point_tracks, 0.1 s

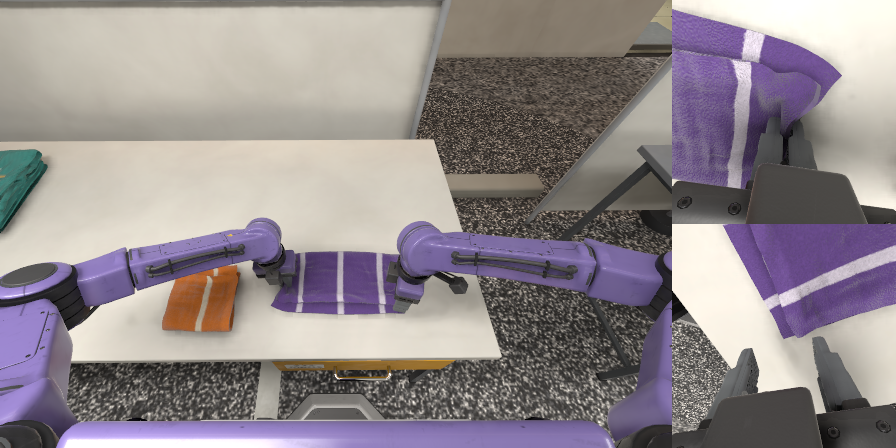R 151 163 674, 0 58 81, 24 -79 57, 54. L -135 152 780, 10 57 81, -99 7 8, 9. Base. Head 0 54. Camera 1524, 0 -58 -81
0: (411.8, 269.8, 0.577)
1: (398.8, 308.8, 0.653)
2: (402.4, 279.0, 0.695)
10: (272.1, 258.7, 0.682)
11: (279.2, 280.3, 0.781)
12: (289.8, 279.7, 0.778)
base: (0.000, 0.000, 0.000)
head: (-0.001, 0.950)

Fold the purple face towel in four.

0: (411.9, 269.8, 0.577)
1: (398.9, 308.8, 0.653)
2: (402.4, 279.0, 0.695)
10: (275.8, 252.6, 0.660)
11: (283.3, 275.7, 0.758)
12: (292.9, 275.1, 0.756)
head: (-0.003, 0.950)
